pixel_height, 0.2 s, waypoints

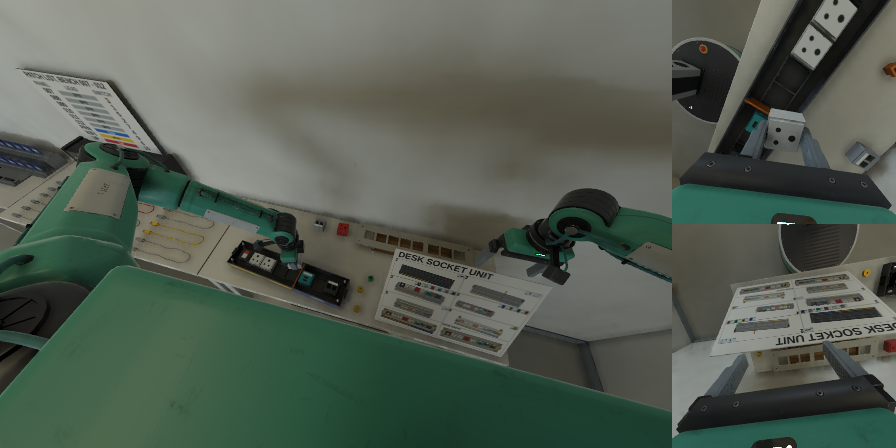R 418 513 229, 0 100 -1, -97 0 24, 110. L -151 748 360, 1 100 0, -4 0 100, 47. Base. Head 14 55. Camera 856, 0 82 57, 100 0 0

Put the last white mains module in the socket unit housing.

R505265343500500500500 L289263103500534501490 B500500500
